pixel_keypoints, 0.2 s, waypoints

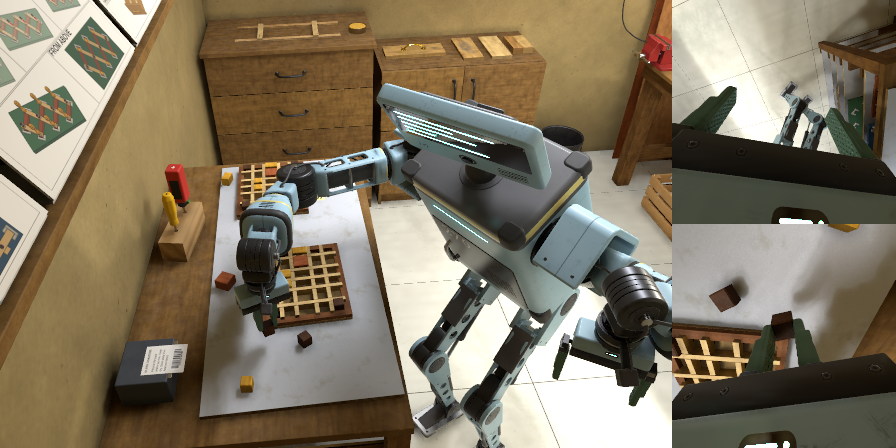R -159 226 1274, 2 78 63, -89 30 -34, 24. L 434 268 932, 2 77 63, -90 -26 36, 110. Base. Camera 1057, -3 -78 -63

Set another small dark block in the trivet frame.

R427567507439620504424626509 L777668500 B500500500
